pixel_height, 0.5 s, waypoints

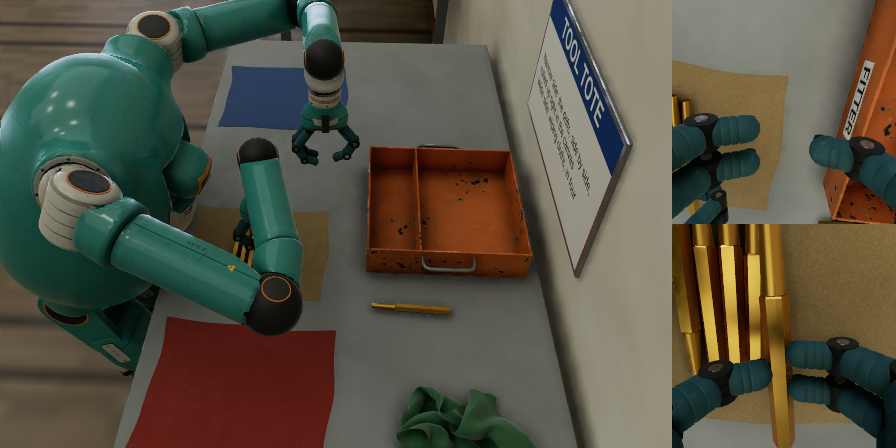R -137 978 893, 0 100 -1, 100 0 5, 8, tips 0 -16 129, 12 10 131, -12 10 130. L -22 869 1037, 0 100 0, 100 0 4, 28, tips 0 24 130, 12 -22 131, -12 -22 131. Base. Camera 1022, 0 71 70, 100 0 0

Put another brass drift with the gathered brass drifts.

R258240041500510500492t500508495i500493496m500494497 L325159153500500500501t500500500i500500500m500500500 B500500500
